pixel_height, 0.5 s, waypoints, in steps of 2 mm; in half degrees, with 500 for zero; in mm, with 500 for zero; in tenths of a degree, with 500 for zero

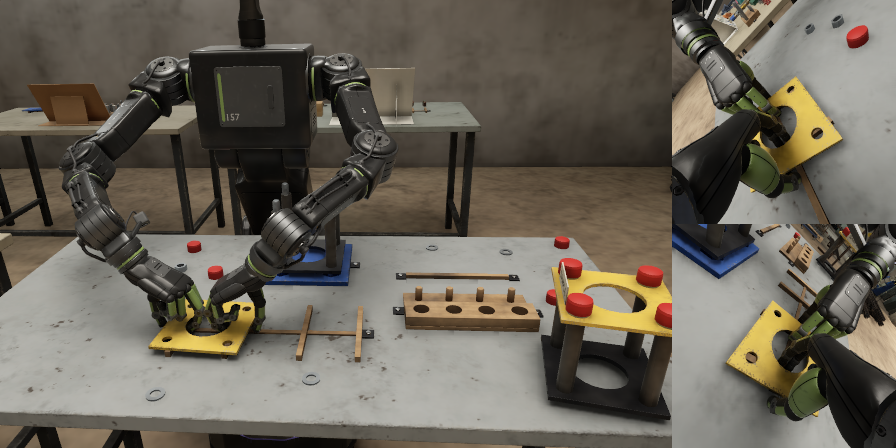R -311 540 826, 0 100 0, 99 0 -15, 45, tips 15 16 125, 23 77 126, 6 75 125, -10 40 66, -22 39 59. L -192 539 808, 0 100 0, 99 0 -14, 46, tips 15 -16 124, 23 -77 125, 6 -76 125, -10 -40 66, -21 -39 59. Base. Camera 1359, -1 39 92, 100 3 0

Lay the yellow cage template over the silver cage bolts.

R178320409500500501476t500505500i500491500m500492500r500500499l500500500 L238324409500501499487t500496500i500508500m500508500r500500500l500500500 B500500500
